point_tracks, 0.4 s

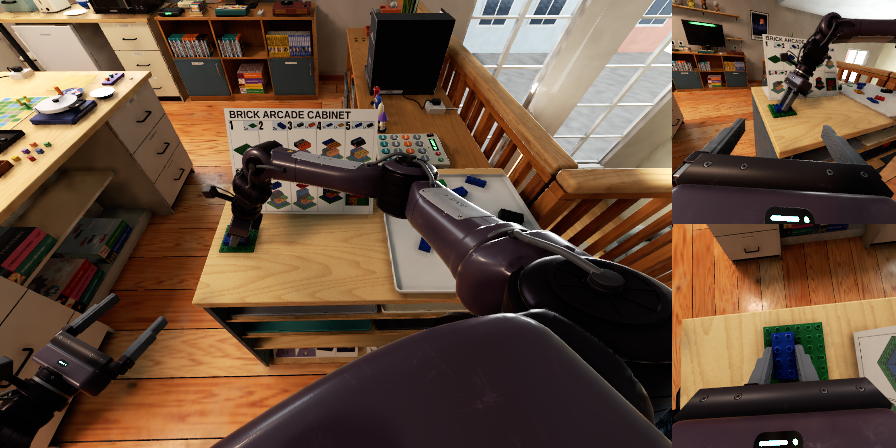R -278 36 715, -46 56 69, 0 -78 63, 30. L -379 167 484, 36 -59 72, 93 29 -23, 110. Base. Head -31 51. Camera 612, 0 -63 -78
0: (244.0, 210.4, 0.632)
1: (232.6, 243.5, 0.700)
2: (237.0, 228.7, 0.731)
10: (61.7, 377.1, 0.397)
11: (160.3, 324.8, 0.469)
12: (108.2, 299.3, 0.498)
base: (0.000, 0.000, 0.000)
head: (-0.534, 0.892)

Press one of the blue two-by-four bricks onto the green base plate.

0: (246.1, 215.6, 0.646)
1: (237.2, 243.2, 0.724)
2: (238.8, 237.4, 0.737)
10: (61.9, 376.5, 0.398)
11: (160.4, 324.4, 0.470)
12: (108.5, 299.1, 0.499)
head: (-0.532, 0.892)
